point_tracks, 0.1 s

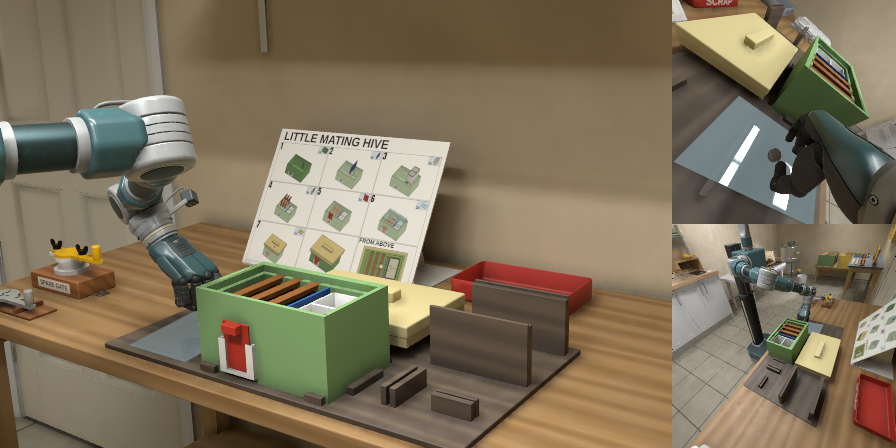R -218 151 1487, 9 95 30, 80 11 -60, 20, tips 16 23 107, 17 71 107, 6 43 74, -10 40 66, -21 39 59. Base. Camera 553, -4 -97 -25
0: (192.4, 246.1, 1.451)
1: (193.9, 312.8, 1.499)
2: (210.9, 316.9, 1.475)
3: (0.016, 0.023, 0.107)
4: (0.017, 0.071, 0.107)
5: (0.006, 0.043, 0.074)
6: (-0.010, 0.040, 0.066)
7: (-0.021, 0.039, 0.059)
base: (0.000, 0.000, 0.000)

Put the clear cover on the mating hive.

0: (192.7, 247.0, 1.452)
1: (194.3, 313.6, 1.500)
2: (211.2, 317.7, 1.476)
4: (0.016, 0.071, 0.108)
